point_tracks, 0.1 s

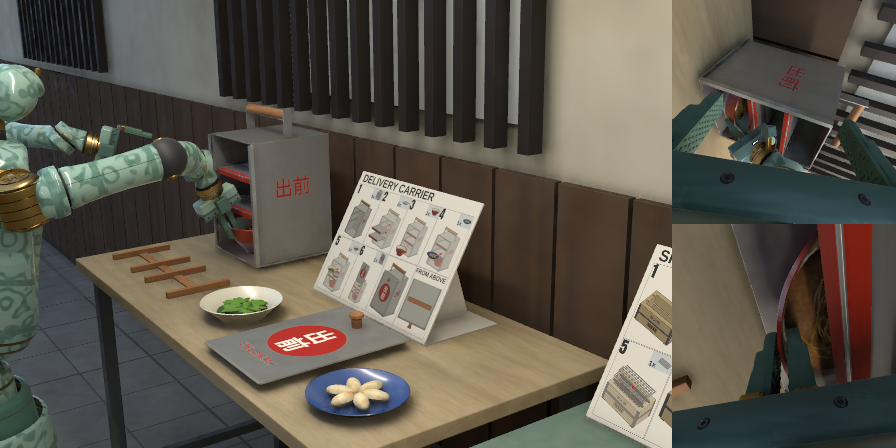R -269 22 2277, 38 81 44, 75 -55 36, 8. L -527 -183 2376, 95 22 23, 27 -94 -21, 110. Base. Camera 680, -3 -97 -26
0: (211.8, 193.5, 2.224)
1: (227.9, 234.4, 2.272)
2: (236.5, 228.4, 2.283)
10: (97.4, 145.1, 2.348)
11: (147.2, 132.8, 2.362)
12: (136.5, 178.4, 2.389)
base: (0.000, 0.000, 0.000)

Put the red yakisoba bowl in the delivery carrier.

0: (211.8, 193.9, 2.224)
1: (226.5, 235.8, 2.271)
2: (238.1, 227.6, 2.285)
10: (97.3, 145.1, 2.348)
11: (147.1, 132.8, 2.362)
12: (136.5, 178.4, 2.389)
